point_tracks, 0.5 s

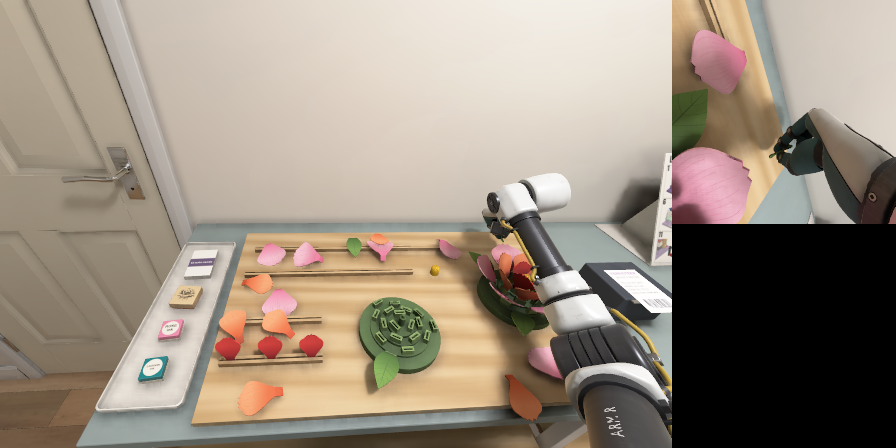R 444 27 763, 46 65 61, -40 -46 79, 0, tips 13 42 123, 22 48 125, 7 45 63, -10 41 57, -22 41 51. Base. Head -24 30. Camera 515, 4 -81 -59
0: (495.1, 202.2, 0.689)
1: (503.3, 234.9, 0.755)
2: (496.9, 231.2, 0.771)
3: (0.013, 0.042, 0.123)
4: (0.022, 0.048, 0.125)
5: (0.007, 0.045, 0.063)
6: (-0.010, 0.041, 0.057)
7: (-0.022, 0.041, 0.051)
base: (0.000, 0.000, 0.000)
head: (-0.420, 0.524)

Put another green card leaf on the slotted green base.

0: (500.6, 179.1, 0.627)
1: (509.0, 217.0, 0.692)
2: (501.9, 213.4, 0.708)
3: (0.024, 0.055, 0.117)
4: (0.019, 0.039, 0.120)
5: (0.007, 0.045, 0.062)
6: (-0.010, 0.043, 0.056)
7: (-0.022, 0.042, 0.051)
